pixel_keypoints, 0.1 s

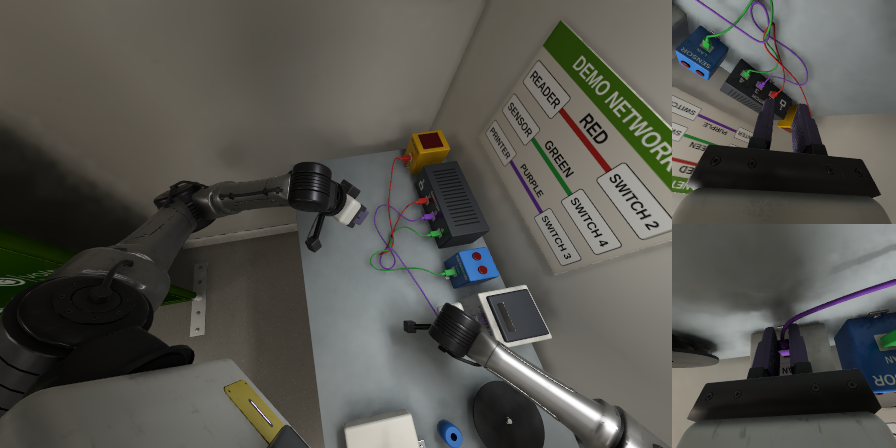R 304 253 619, 45 30 84, -18 -89 42, 15. L 47 -26 586, 54 22 82, -62 -55 56, 25. Base. Head 40 65. Camera 710, 0 -42 -91

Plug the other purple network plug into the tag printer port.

R621652499623655504621642494 L490459500 B500500500 E500500
